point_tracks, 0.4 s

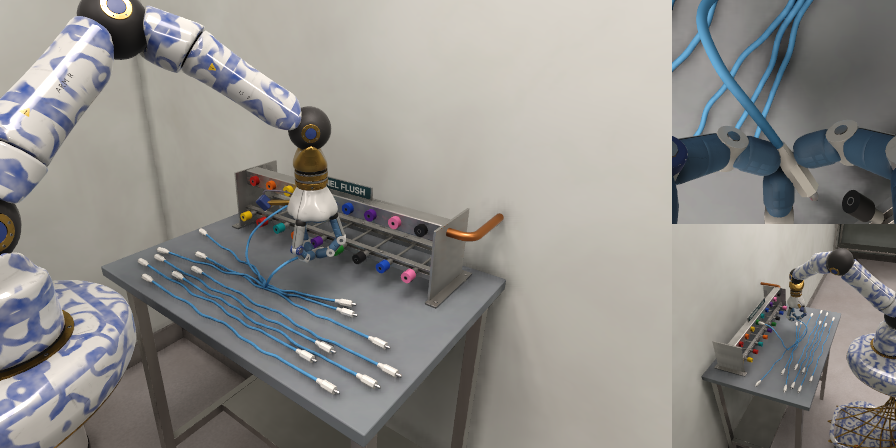R -42 64 891, 1 90 43, 53 -37 77, 9, tips 0 -11 131, 14 7 133, -11 3 131. Base. Camera 511, 0 -91 -41
0: (311.2, 198.8, 0.840)
1: (309.1, 259.2, 0.880)
2: (317.5, 252.9, 0.902)
3: (0.000, -0.011, 0.131)
4: (0.014, 0.007, 0.133)
5: (-0.011, 0.003, 0.131)
base: (0.000, 0.000, 0.000)

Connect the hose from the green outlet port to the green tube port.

0: (312.7, 208.9, 0.881)
1: (313.6, 265.3, 0.924)
2: (316.4, 260.4, 0.942)
3: (0.000, -0.009, 0.130)
4: (0.004, 0.002, 0.127)
5: (-0.003, 0.002, 0.127)
